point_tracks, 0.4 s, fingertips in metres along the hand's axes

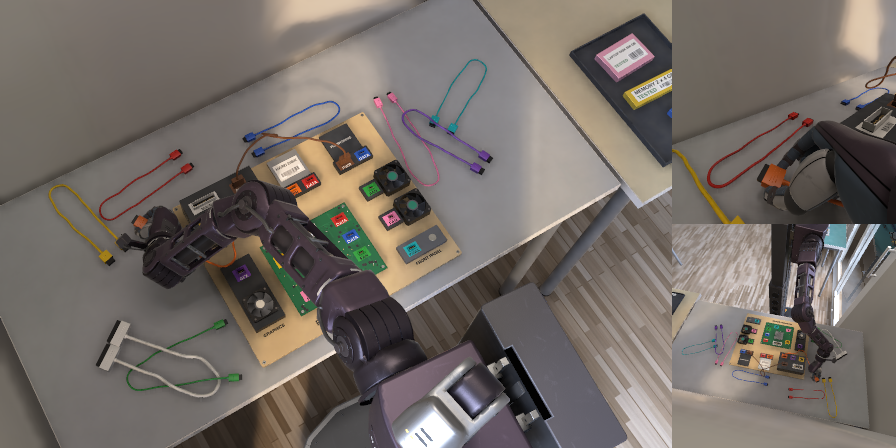R -390 -3 1670, -63 3 78, 43 -82 38, 11, tips 13 22 105, 13 54 105, 6 38 53, -9 36 47, -18 35 43. Base. Camera 1583, 3 -40 -92
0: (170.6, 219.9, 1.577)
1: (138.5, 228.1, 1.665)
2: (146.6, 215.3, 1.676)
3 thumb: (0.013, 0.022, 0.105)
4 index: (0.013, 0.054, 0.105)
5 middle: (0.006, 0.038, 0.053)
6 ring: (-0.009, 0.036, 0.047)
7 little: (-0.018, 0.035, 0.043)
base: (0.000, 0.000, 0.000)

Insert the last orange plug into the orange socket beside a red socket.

0: (163.4, 201.0, 1.498)
1: (131.7, 208.2, 1.588)
2: (137.1, 199.8, 1.595)
3 thumb: (0.015, 0.038, 0.100)
4 index: (0.015, 0.039, 0.100)
6 ring: (-0.009, 0.036, 0.046)
